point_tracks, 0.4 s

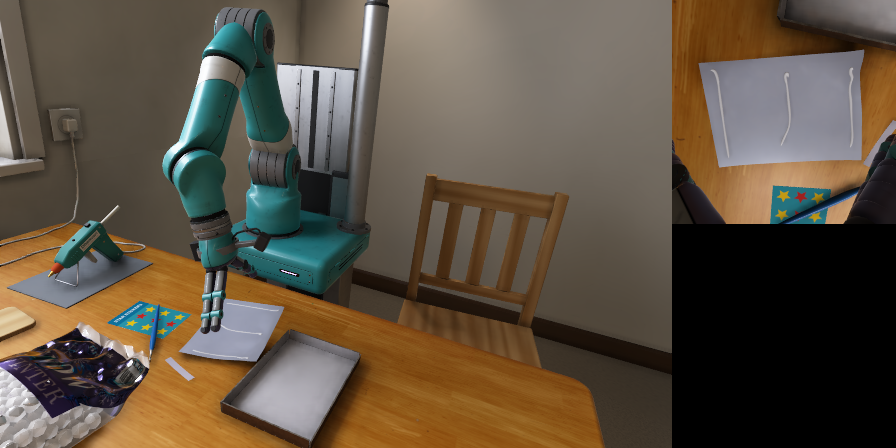R -165 132 654, 20 94 28, -16 31 -94, 106, tips 0 -89 104, 10 89 106, -10 85 109. Camera 413, 8 -93 -35
0: (214.4, 235.5, 0.621)
1: (248.9, 285.4, 0.713)
2: (218.7, 323.8, 0.595)
3: (0.000, -0.089, 0.104)
4: (0.010, 0.089, 0.106)
5: (-0.010, 0.085, 0.109)

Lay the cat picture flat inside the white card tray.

0: (214.8, 238.9, 0.622)
1: (249.3, 288.2, 0.714)
2: (219.1, 327.2, 0.596)
5: (-0.010, 0.089, 0.106)
